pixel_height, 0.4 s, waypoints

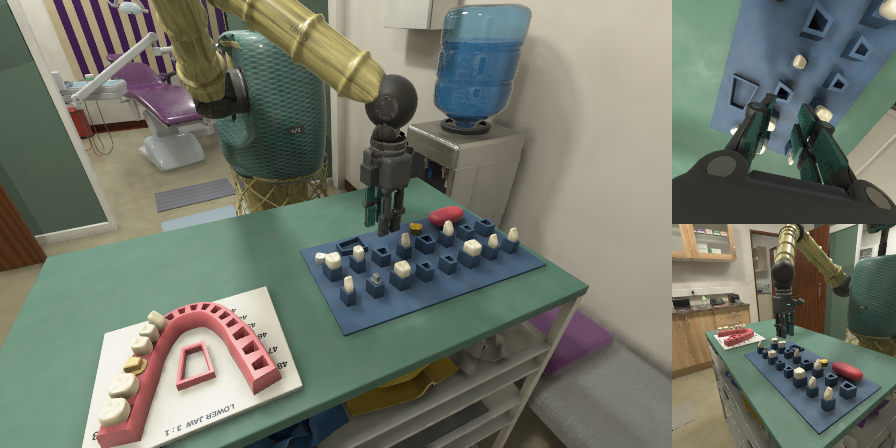R 89 355 569, 0 100 0, 52 0 -85, 31. Base. Camera 478, -1 54 84, 100 2 0

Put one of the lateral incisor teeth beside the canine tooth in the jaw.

R413217108500517499500 B500500500
